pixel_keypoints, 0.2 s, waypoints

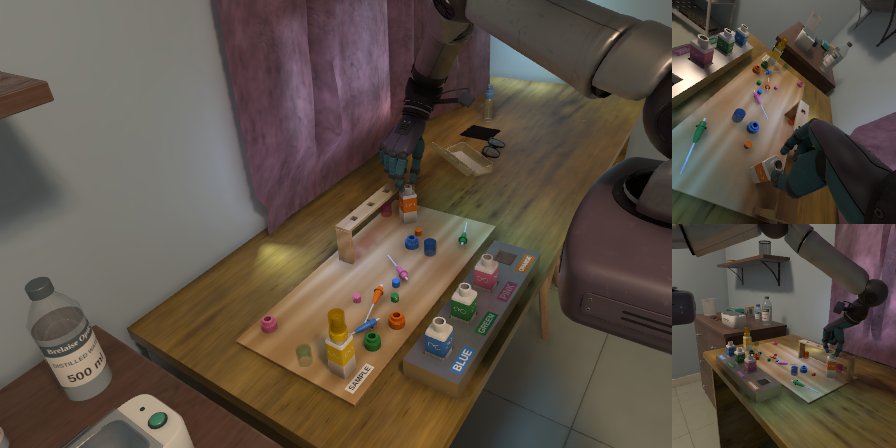R 153 -89 1098, 10 84 53, -65 46 -60, 14, tips 15 27 124, 15 69 125, 7 44 74, -10 40 66, -21 39 59. Base. Camera 635, -9 -84 -54

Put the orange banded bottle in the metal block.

R569365505573439502566446507t500506500i500492501m500500500r500501498l500499500 B499500500
